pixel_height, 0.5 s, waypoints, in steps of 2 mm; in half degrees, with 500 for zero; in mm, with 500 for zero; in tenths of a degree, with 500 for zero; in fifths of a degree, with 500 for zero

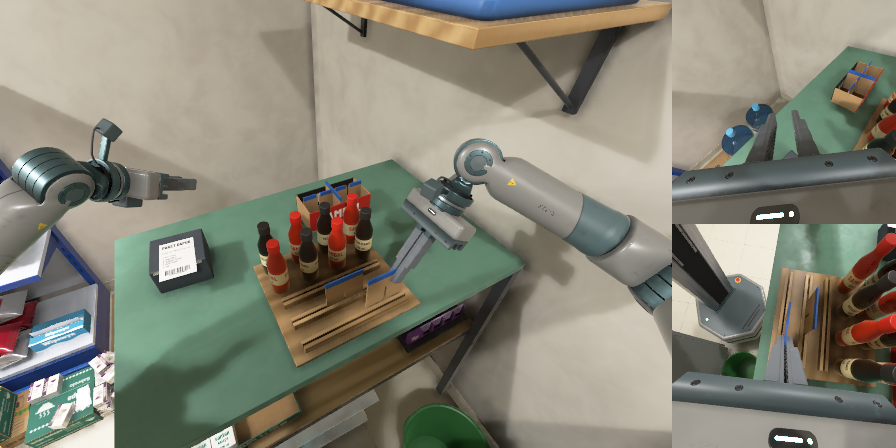R 121 490 391, -44 87 -23, -47 0 88, 2. L -340 395 574, 22 57 79, 96 -1 -27, 27. Base. Head -5 42. Camera 1461, 0 67 74, 100 0 0

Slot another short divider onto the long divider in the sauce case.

R411234490500502501498 L183182533 B500500500
